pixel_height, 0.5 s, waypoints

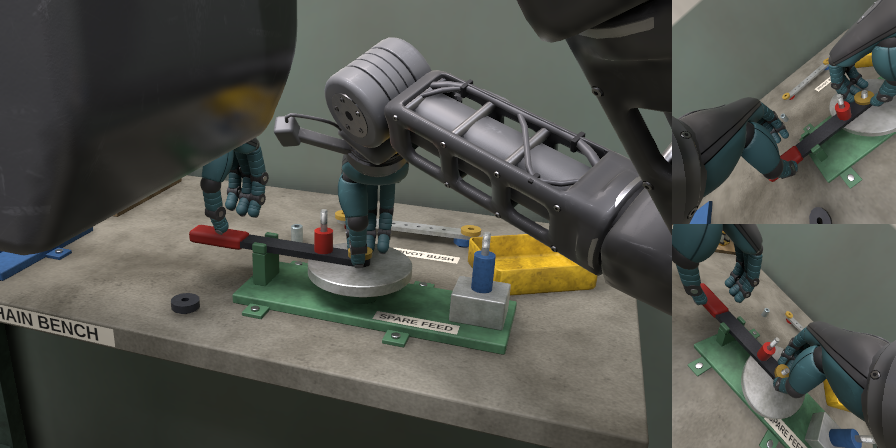R 29 314 704, 0 100 0, 5 0 100, 19, tips 15 31 124, 21 66 125, 4 65 125, -12 60 121. L -113 294 756, 5 100 1, -47 3 -88, 39, tips 15 -19 124, 21 -74 125, 4 -74 125, -13 -75 121. Base. Camera 383, 0 38 93, 100 -1 0

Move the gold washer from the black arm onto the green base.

R358222101500500500485t500514496i500489497m500496499r500500500 L234213089500500500501t500500500i500500500m500500500r500500500 B500500500
